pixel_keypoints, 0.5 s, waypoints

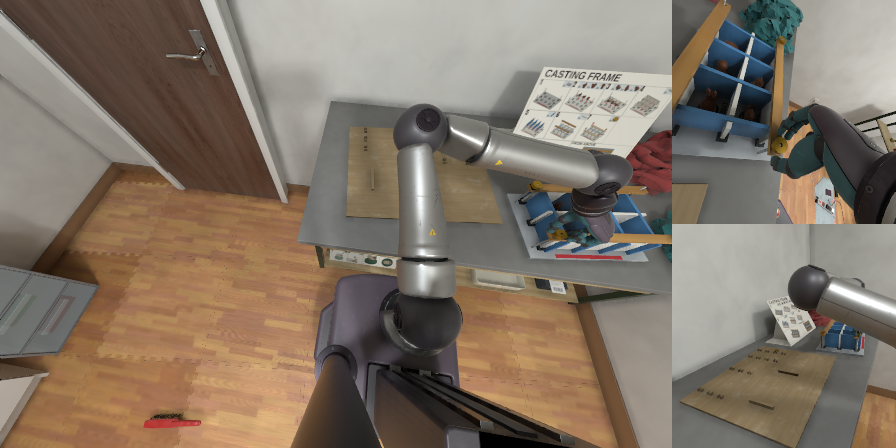R 609 24 602, -2 43 90, 92 35 -15, 34, tips 15 22 125, 24 72 126, 6 71 125, -10 41 63, -22 40 56. Base. Camera 672, 0 -44 -90

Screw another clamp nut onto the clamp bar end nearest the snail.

R775478496719520474732502516t500499500i500501500m500500500r500499502l500500503 B500500500
